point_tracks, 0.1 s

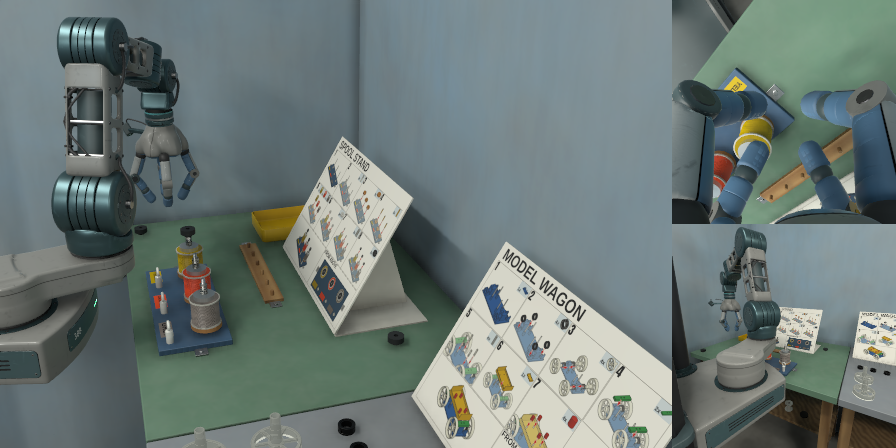R -374 -66 1637, 0 92 38, 96 -11 26, 45, tips 0 -32 157, 32 0 158, 0 32 158, -33 0 158. Base. Camera 1544, 0 -92 -39
0: (160.6, 140.2, 1.592)
1: (150.4, 194.3, 1.629)
2: (180.6, 191.4, 1.646)
3: (0.000, -0.032, 0.157)
4: (0.032, 0.000, 0.158)
5: (0.000, 0.032, 0.158)
6: (-0.033, 0.000, 0.158)
base: (0.000, 0.000, 0.000)

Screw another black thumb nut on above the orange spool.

0: (155.9, 141.4, 1.617)
1: (147.5, 196.3, 1.645)
2: (174.5, 189.9, 1.682)
